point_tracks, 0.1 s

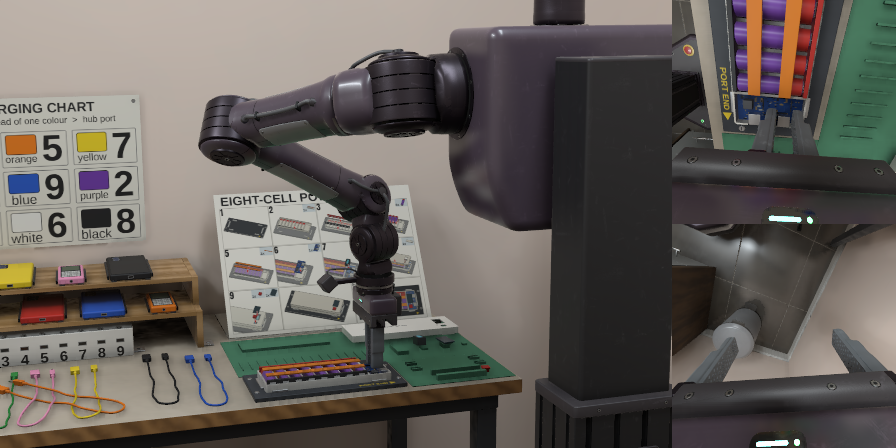R 503 24 2046, 1 98 18, -66 -13 74, 110. L 67 234 1753, 1 98 18, -26 -17 95, 17. Base. Camera 576, -1 -98 -18
0: (585.5, 176.2, 2.024)
1: (611.0, 239.5, 1.998)
2: (557.1, 230.6, 2.094)
10: (373.2, 290.6, 1.731)
11: (370.4, 354.5, 1.771)
12: (376.9, 361.0, 1.735)
base: (0.000, 0.000, 0.000)

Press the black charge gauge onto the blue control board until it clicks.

0: (585.3, 176.2, 2.024)
1: (610.9, 239.5, 1.998)
2: (557.0, 230.6, 2.094)
10: (373.4, 285.5, 1.731)
11: (370.5, 349.5, 1.770)
12: (377.0, 355.9, 1.735)
